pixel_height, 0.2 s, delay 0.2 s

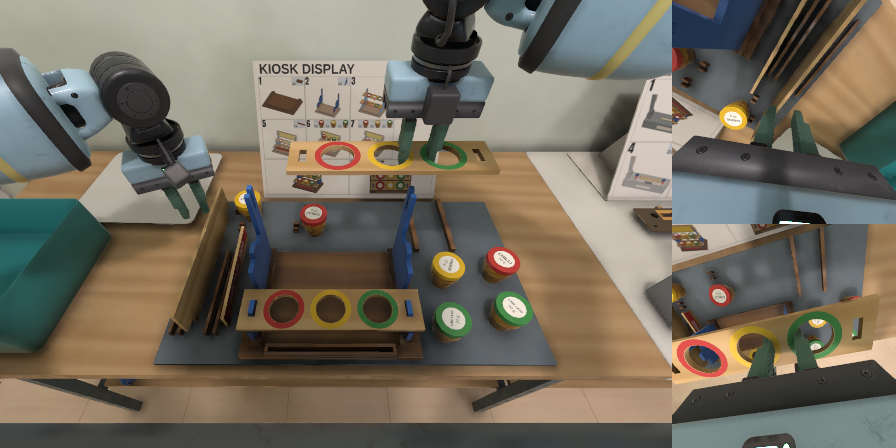R 115 258 342, 0 100 1, 100 0 0, 27. L -249 375 351, -1 100 0, -92 0 -39, 22. Base. Head 0 50. Camera 518, 0 77 64, 100 0 0

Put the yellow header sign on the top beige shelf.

R377161297499500500473 L195211132500534500500 E500500
